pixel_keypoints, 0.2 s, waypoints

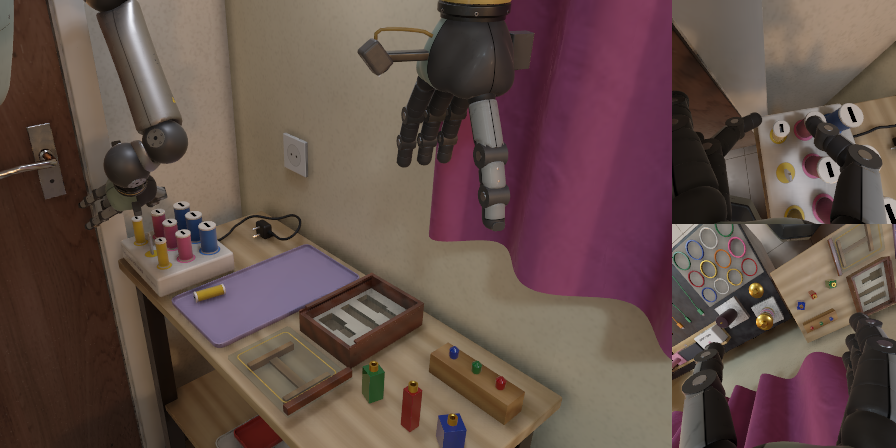R 114 -45 556, 0 88 47, -27 -45 85, 126, tips 0 -75 145, 23 74 147, 0 74 147, -23 74 147. L -418 -39 1214, -27 26 93, 91 -23 33, 46, tips 0 33 145, 23 -95 135, 0 -31 146, -23 -93 137. Base. Camera 673, 0 -88 -47

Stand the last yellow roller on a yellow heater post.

R631238499655479500587390500i500500500m500500500r500500500 L298432492321453496281478487t500512500i500493494m500488500r500491493 B500501500
